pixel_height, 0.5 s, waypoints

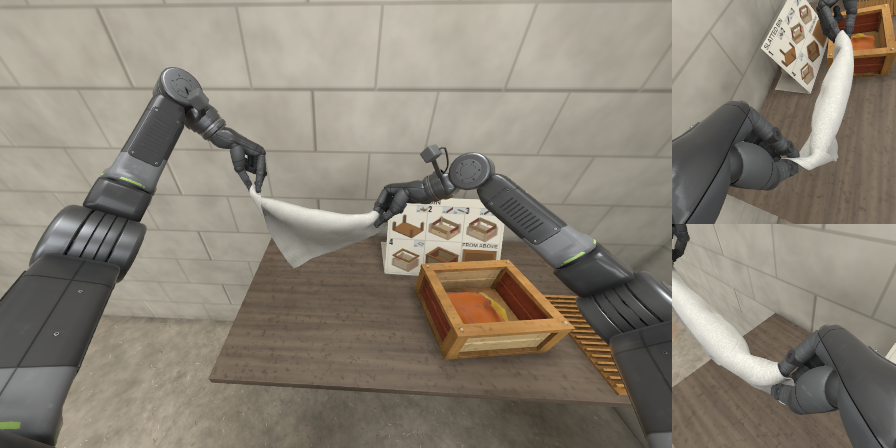R 100 316 452, -57 78 -25, -38 2 93, 0, tips 15 40 125, 24 50 125, 3 45 125, -10 43 56, -22 42 51. L -195 243 489, 8 96 -28, -81 -10 -58, 0, tips 16 -39 125, 24 -51 126, 2 -47 125, -10 -43 56, -22 -42 51. Base. Head 3 35. Camera 672, 0 59 81, 100 0 0

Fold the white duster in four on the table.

R379208389512476468500t503522491i497489495m502492495r500500500l500500500 L257206373483487484500t502477491i496513495m503509495r500500500l500500500 B500500500 E501500
